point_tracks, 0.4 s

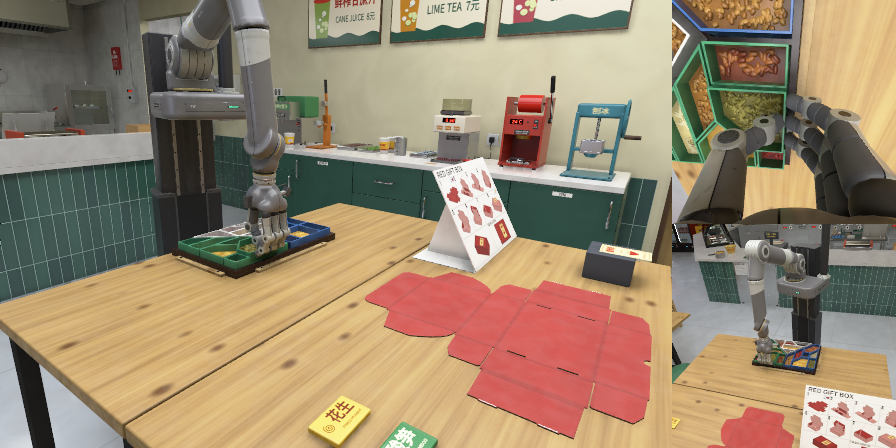R -197 59 1171, -6 94 32, 80 24 -56, 0, tips 0 -11 176, 30 9 178, 0 10 178, -30 10 178. Base. Camera 448, 2 -96 -28
0: (263.4, 202.5, 1.133)
1: (260.7, 243.5, 1.177)
2: (265.8, 245.4, 1.166)
3: (0.000, -0.011, 0.176)
4: (0.030, 0.009, 0.178)
5: (0.000, 0.010, 0.178)
6: (-0.030, 0.010, 0.178)
base: (0.000, 0.000, 0.000)

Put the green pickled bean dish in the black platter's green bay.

0: (263.6, 205.8, 1.135)
1: (260.9, 246.6, 1.180)
2: (266.0, 248.5, 1.169)
3: (0.000, 0.005, 0.168)
4: (0.030, 0.001, 0.175)
5: (0.000, 0.002, 0.174)
6: (-0.030, 0.001, 0.174)
